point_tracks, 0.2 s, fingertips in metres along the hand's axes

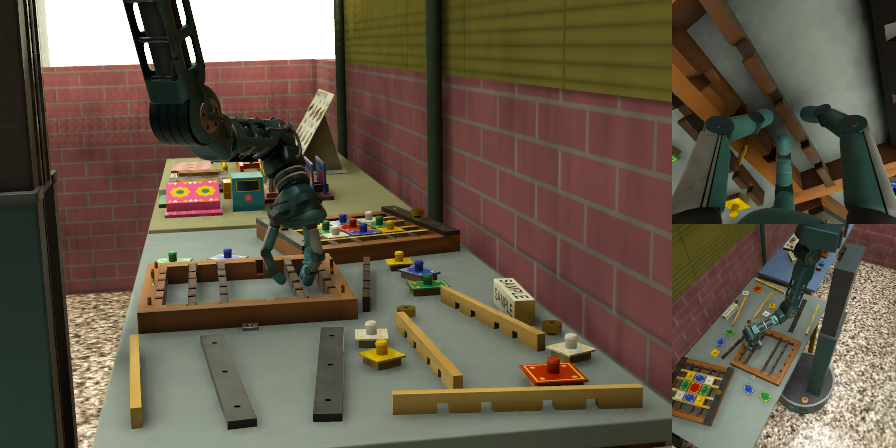R -64 90 1687, 2 98 19, -62 -14 77, 36, tips 0 -24 152, 27 16 153, -20 12 153. Base. Camera 438, -3 -98 -19
0: (296.7, 206.8, 1.664)
1: (307.8, 277.0, 1.665)
2: (289.0, 271.3, 1.708)
3 thumb: (0.000, -0.024, 0.152)
4 index: (0.027, 0.016, 0.153)
5 middle: (-0.020, 0.012, 0.153)
base: (0.000, 0.000, 0.000)

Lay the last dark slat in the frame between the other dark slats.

0: (296.3, 196.5, 1.660)
1: (307.2, 266.8, 1.663)
2: (288.8, 261.6, 1.704)
4 index: (0.023, 0.014, 0.153)
5 middle: (-0.020, 0.012, 0.152)
